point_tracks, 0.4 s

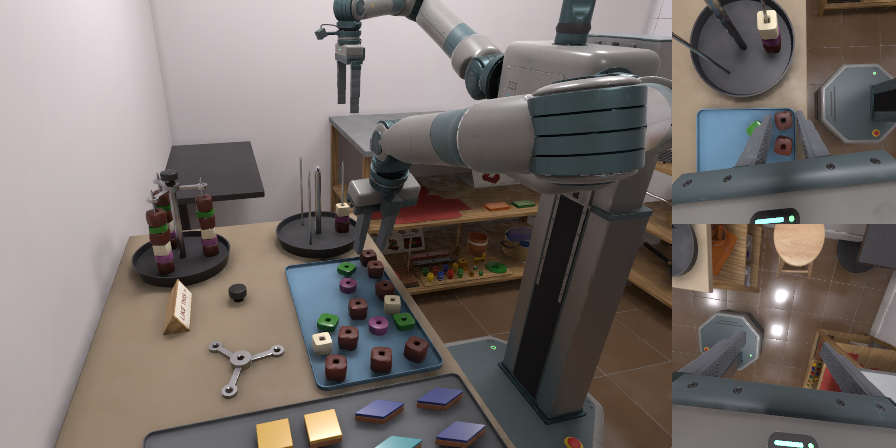R 35 -357 1310, 0 90 44, -25 -43 87, 128. L 71 43 920, -12 71 69, 93 -16 33, 41. Base. Camera 496, 1 -90 -44
0: (347.4, 60.3, 1.257)
1: (353.9, 108.0, 1.245)
2: (340.3, 98.5, 1.374)
10: (380.2, 200.9, 0.837)
11: (381.9, 241.1, 0.930)
12: (355.7, 246.2, 0.910)
base: (0.000, 0.000, 0.000)

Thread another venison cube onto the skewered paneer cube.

0: (347.4, 60.4, 1.257)
1: (353.9, 108.1, 1.245)
2: (340.3, 98.6, 1.374)
10: (379.4, 203.7, 0.840)
11: (381.3, 243.6, 0.932)
12: (355.1, 248.8, 0.912)
